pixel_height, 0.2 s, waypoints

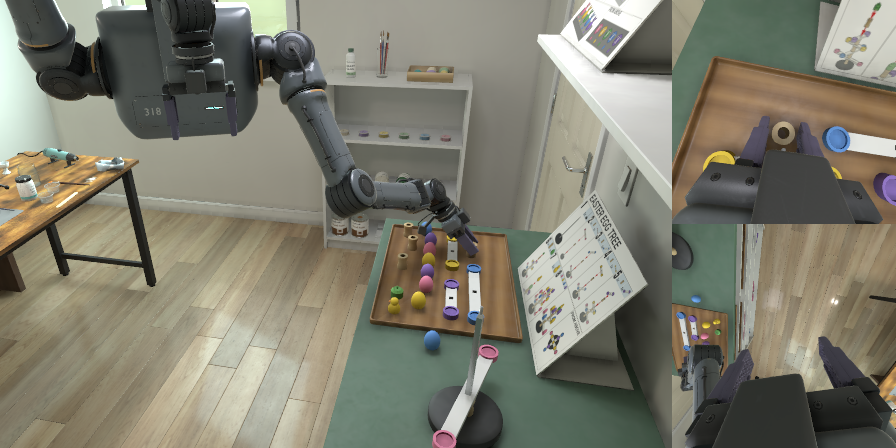R -248 294 907, 0 100 0, -99 0 -17, 94. L 392 777 1277, 63 77 -14, -21 0 -98, 41. Base. Camera 816, -1 48 88, 100 1 0

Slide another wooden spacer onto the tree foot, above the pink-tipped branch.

L471245039500500500472 B500500500
